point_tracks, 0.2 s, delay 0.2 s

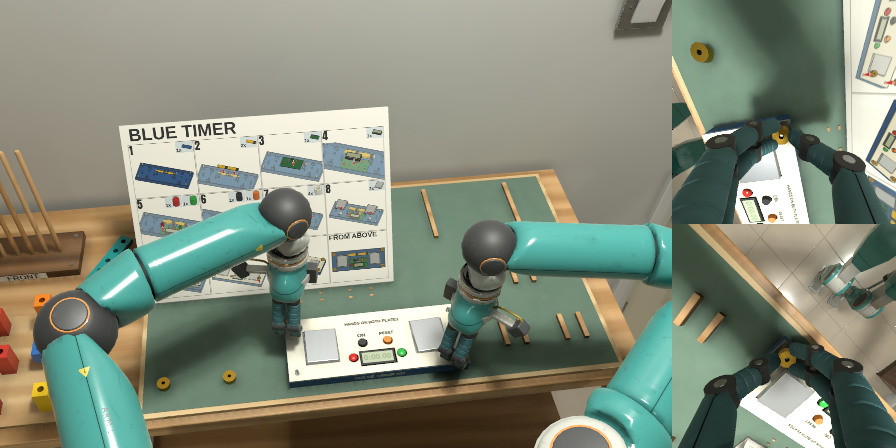R 194 191 1088, -2 69 73, -58 58 -57, 8, tips 0 -12 145, 12 14 147, -12 12 146. L -70 149 1122, -1 69 72, 12 -72 69, 8, tips 0 13 145, 12 -12 146, -12 -14 147. Base. Camera 985, 1 -67 -74
0: (474.2, 299.8, 1.000)
1: (465.6, 340.9, 1.096)
2: (456.9, 353.3, 1.080)
3: (0.000, -0.012, 0.145)
4: (0.012, 0.014, 0.147)
5: (-0.012, 0.012, 0.146)
10: (287.6, 268.2, 1.035)
11: (292.1, 309.7, 1.132)
12: (289.2, 324.2, 1.112)
13: (0.000, 0.013, 0.145)
14: (0.012, -0.012, 0.146)
15: (-0.012, -0.014, 0.147)
base: (0.000, 0.000, 0.000)

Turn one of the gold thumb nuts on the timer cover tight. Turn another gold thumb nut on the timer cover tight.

0: (475.8, 302.1, 0.997)
1: (468.1, 348.0, 1.087)
2: (455.2, 348.0, 1.086)
3: (0.000, 0.001, 0.140)
4: (0.012, 0.001, 0.143)
5: (-0.012, 0.003, 0.142)
10: (290.3, 269.9, 1.033)
11: (297.0, 315.2, 1.124)
12: (285.9, 320.3, 1.117)
13: (0.000, 0.003, 0.141)
14: (0.012, -0.006, 0.144)
15: (-0.012, -0.005, 0.144)
